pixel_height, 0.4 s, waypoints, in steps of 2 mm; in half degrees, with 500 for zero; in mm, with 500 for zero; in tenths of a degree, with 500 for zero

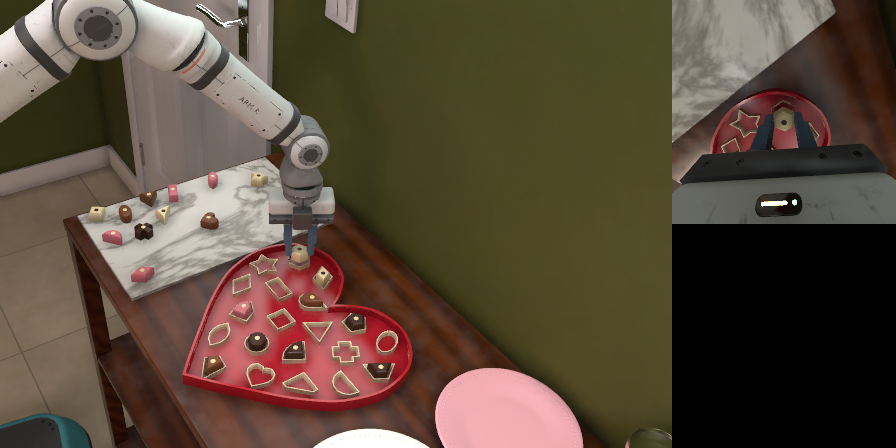R -2 832 957, 1 100 0, 100 -1 9, 29. Base. Camera 1657, 5 63 78, 100 -8 0

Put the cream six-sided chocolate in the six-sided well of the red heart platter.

R298252406500500500498 B500500500
